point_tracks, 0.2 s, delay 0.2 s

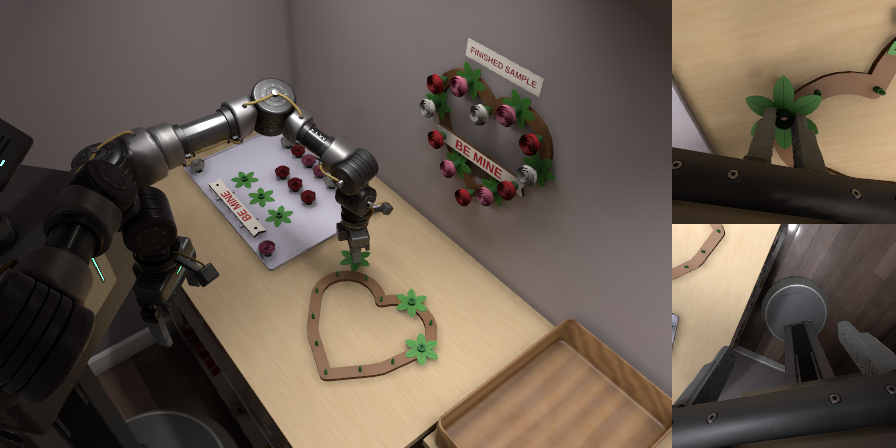R -257 139 940, 2 69 72, -22 71 -67, 110. L 49 79 1468, 2 69 73, 19 71 -68, 18. Base. Camera 1190, -2 -69 -72
0: (161.0, 260.6, 0.854)
1: (193.7, 276.9, 0.984)
2: (161.9, 341.1, 0.897)
10: (354.5, 221.4, 1.381)
11: (355.8, 259.3, 1.456)
12: (352.5, 248.2, 1.481)
base: (0.000, 0.000, 0.000)

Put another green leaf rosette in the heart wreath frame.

0: (160.8, 260.6, 0.853)
1: (193.5, 276.8, 0.984)
2: (161.8, 341.1, 0.897)
10: (366.7, 236.5, 1.371)
11: (366.6, 271.1, 1.451)
12: (364.7, 265.2, 1.464)
